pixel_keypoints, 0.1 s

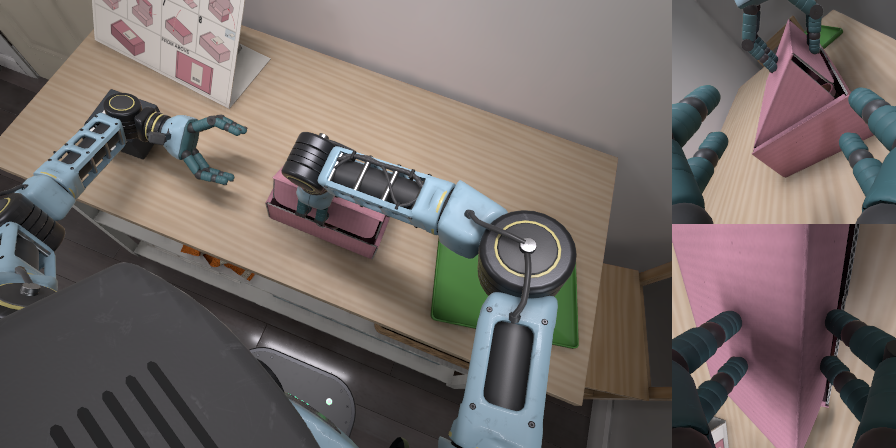R -25 -56 809, 5 14 99, -38 92 -11, 54, tips 18 -35 132, 19 34 132, -19 35 131, -19 -35 131. L -207 -137 815, 94 34 0, -32 89 31, 84, tips 18 50 131, 19 -50 131, -19 -50 131, -19 50 131. Base. Camera 862, 6 -38 -92

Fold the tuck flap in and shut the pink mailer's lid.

R474467523490446512478493529t500501499i500500499m500499500r500501500 L337363500387432501401354499t500500500i500500500m500500500r500500500 B500500500
